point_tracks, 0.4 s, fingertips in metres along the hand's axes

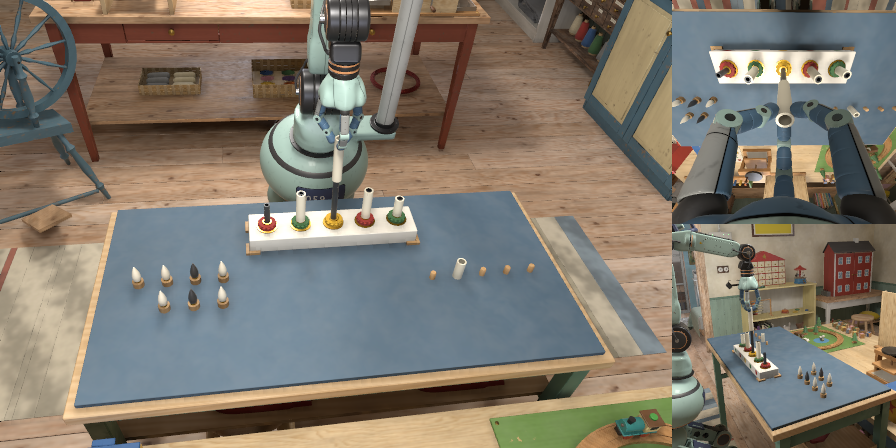R 7 -177 1088, -5 73 69, 93 28 -23, 16, tips 0 -15 146, 15 8 146, -14 8 146. Base. Camera 913, 6 -72 -69
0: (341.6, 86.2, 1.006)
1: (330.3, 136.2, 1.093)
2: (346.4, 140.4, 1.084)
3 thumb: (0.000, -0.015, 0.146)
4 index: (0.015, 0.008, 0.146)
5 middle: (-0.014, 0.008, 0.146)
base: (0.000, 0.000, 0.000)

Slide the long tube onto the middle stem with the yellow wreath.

0: (341.2, 90.7, 1.013)
1: (333.3, 140.9, 1.097)
2: (342.7, 143.4, 1.092)
3 thumb: (0.000, -0.005, 0.141)
4 index: (0.001, 0.000, 0.138)
5 middle: (0.000, 0.001, 0.139)
